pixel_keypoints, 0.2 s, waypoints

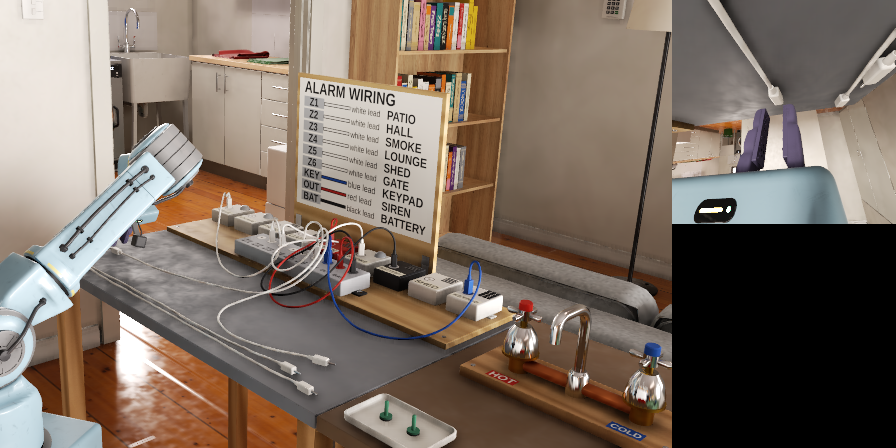R -487 34 1705, -41 72 56, -67 18 -72, 17. Base. Camera 1344, 4 -96 -28

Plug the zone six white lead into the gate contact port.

R294477505288534504273539504 B500500500
